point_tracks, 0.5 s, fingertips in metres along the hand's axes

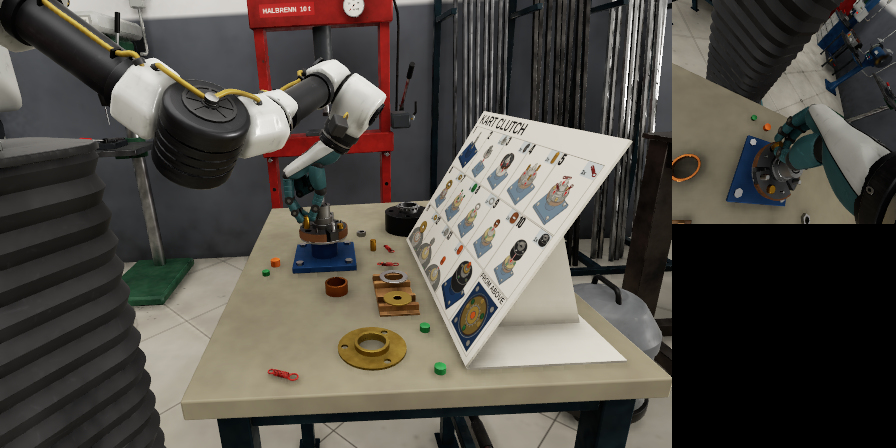R -54 -18 776, 5 94 32, -98 -2 21, 1, tips 16 39 124, 24 58 125, 6 51 125, -10 43 56, -22 42 51. Base. Camera 1185, -5 -94 -32
0: (301.1, 148.9, 0.738)
1: (311.7, 213.4, 0.774)
2: (300.8, 213.3, 0.779)
3 thumb: (0.016, 0.039, 0.124)
4 index: (0.024, 0.058, 0.125)
5 middle: (0.006, 0.051, 0.125)
6 ring: (-0.010, 0.043, 0.056)
7 little: (-0.022, 0.042, 0.051)
base: (0.000, 0.000, 0.000)

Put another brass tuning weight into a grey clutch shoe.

0: (301.3, 154.1, 0.740)
1: (311.6, 218.1, 0.777)
2: (301.3, 218.0, 0.781)
3 thumb: (0.019, 0.045, 0.122)
4 index: (0.022, 0.051, 0.123)
5 middle: (0.006, 0.052, 0.126)
6 ring: (-0.011, 0.043, 0.056)
7 little: (-0.022, 0.042, 0.052)
